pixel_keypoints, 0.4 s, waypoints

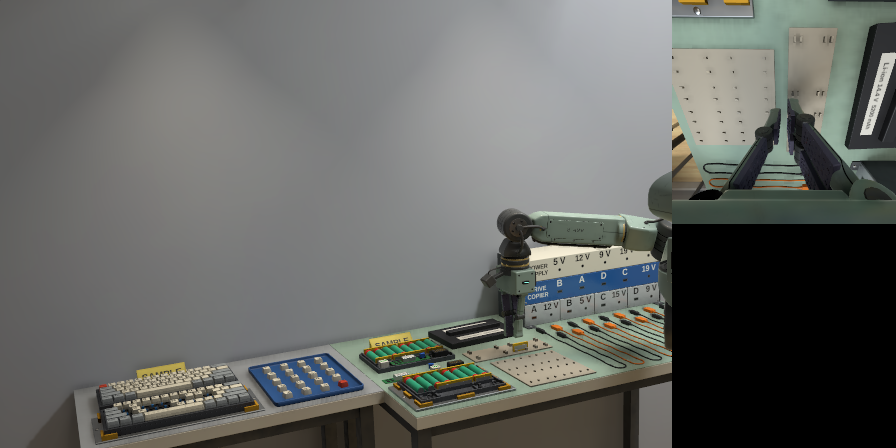R 416 243 1827, 5 98 18, -35 -15 92, 8. Camera 1453, -6 -98 -18

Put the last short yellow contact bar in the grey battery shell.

R681582514686659513677653516
